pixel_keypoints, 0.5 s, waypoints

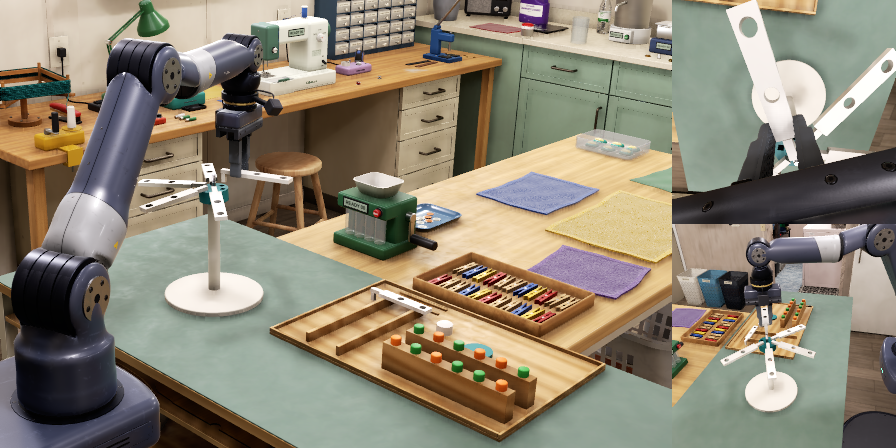R -186 -106 1957, -4 94 34, -34 31 -89, 22. Base. Camera 869, 4 -94 -35

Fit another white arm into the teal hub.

R404331501405418496401423506 B500500500
